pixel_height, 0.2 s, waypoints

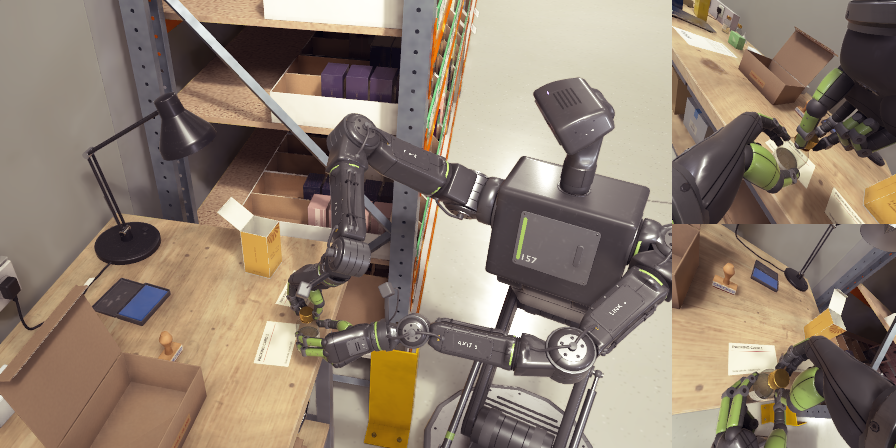R -67 937 967, 0 100 0, -73 1 68, 18, tips 9 29 124, 24 63 125, 6 61 125, -10 43 56, -22 42 51. L -58 984 957, -68 36 64, 69 1 73, 42, tips 16 -19 124, 24 -76 126, 7 -75 125, -10 -43 56, -22 -42 51. Camera 1045, 0 59 81, 100 1 0

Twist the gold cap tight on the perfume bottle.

R306312107500516500482t516530488i496482493m499492497r500500500l501499501 L311331060500500499486t501473493i498518496m499514496r501501500l501501501
